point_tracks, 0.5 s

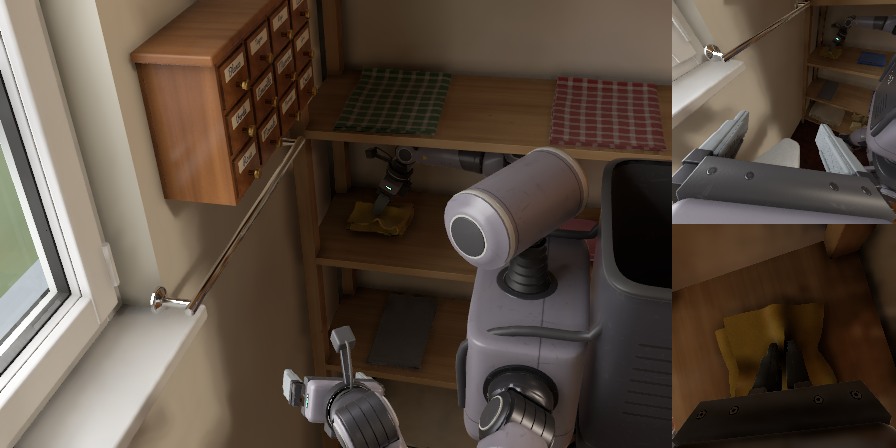R 116 -44 2094, -34 69 64, 37 -53 76, 13. L -16 224 1105, -24 -4 97, 97 9 24, 94. Camera 2082, -6 -83 -55
0: (395.4, 174.1, 2.017)
1: (376.2, 209.8, 2.082)
2: (380.2, 203.5, 2.107)
10: (345.6, 403.7, 0.988)
11: (362.5, 382.9, 1.118)
12: (284.5, 380.0, 1.091)

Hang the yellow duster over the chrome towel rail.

0: (387.0, 174.5, 1.928)
1: (366.1, 209.5, 1.998)
2: (368.6, 203.4, 2.017)
10: (345.3, 403.2, 0.989)
11: (362.3, 382.6, 1.119)
12: (284.2, 379.6, 1.091)
